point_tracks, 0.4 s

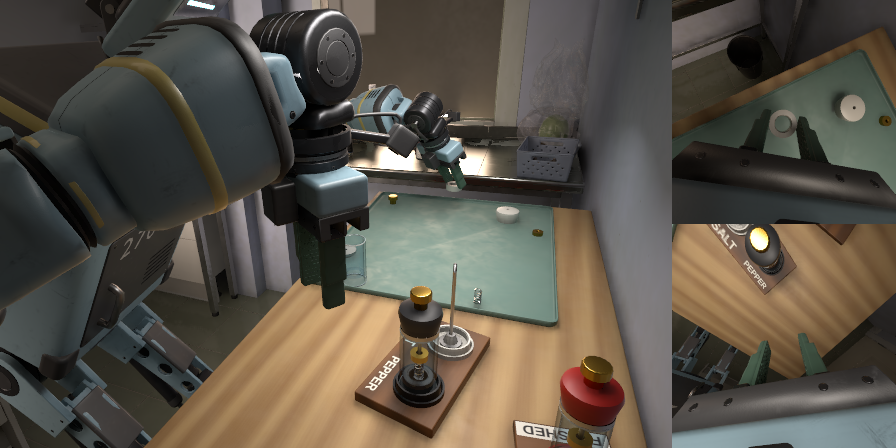R -14 58 442, 5 91 41, 48 33 -81, 39. L 296 -108 1119, 48 67 56, 47 34 -81, 36. Base. Camera 1272, -5 -91 -41
0: (311.5, 163.9, 0.393)
1: (307.5, 269.0, 0.466)
2: (334.8, 295.6, 0.418)
10: (436.2, 142.4, 1.052)
11: (461.4, 182.6, 1.096)
12: (445.8, 176.8, 1.142)
base: (0.000, 0.000, 0.000)

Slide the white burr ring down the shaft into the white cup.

0: (311.4, 164.0, 0.393)
1: (307.4, 269.0, 0.466)
2: (334.7, 295.6, 0.418)
10: (431.9, 138.5, 0.960)
11: (460.4, 184.1, 0.994)
12: (448.1, 177.4, 1.041)
